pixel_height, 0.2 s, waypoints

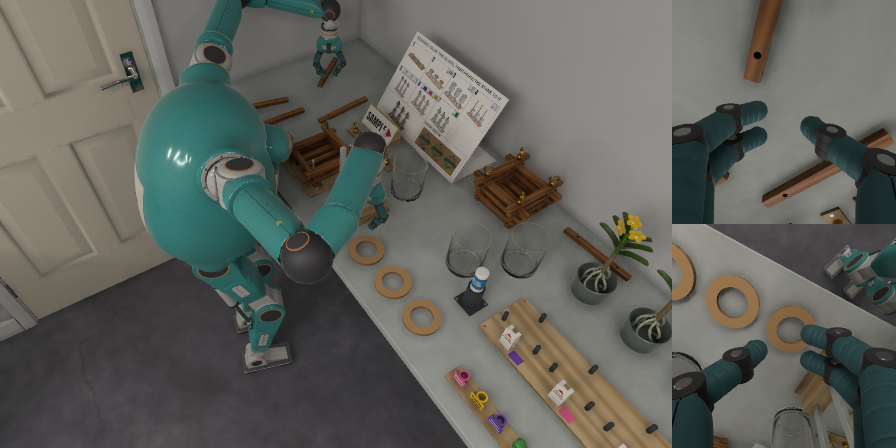R 76 971 796, 0 100 -1, -88 0 47, 25, tips 0 -22 146, 12 21 147, -12 20 146. L -15 1097 1589, -1 100 0, 100 1 -6, 26, tips 0 22 145, 12 -21 146, -12 -21 146. Base. Camera 1178, 1 78 63, 100 -1 0

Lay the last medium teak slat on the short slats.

R363220206500500500499t500501500i500500500m500500500 L327065068501513501500t500500500i500500500m500500500 B500500500
